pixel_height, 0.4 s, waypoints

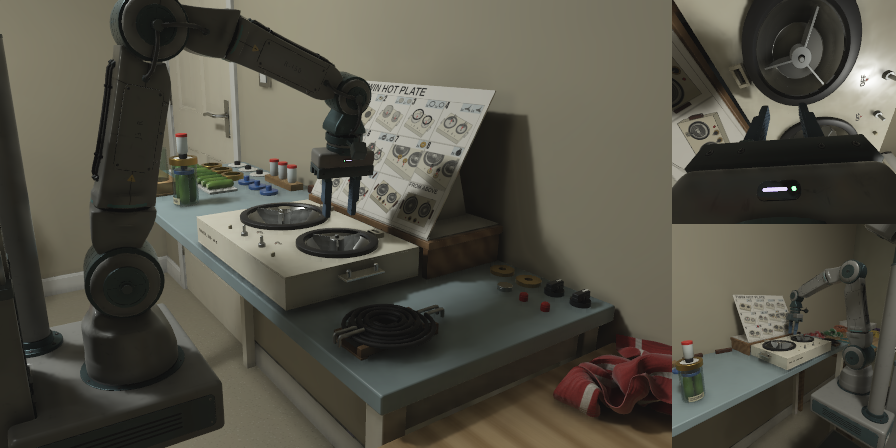R 7 297 1069, -6 99 12, -93 -1 -37, 42. Base. Camera 412, 0 29 96, 100 0 0

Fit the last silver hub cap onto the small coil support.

R410225114493533498500
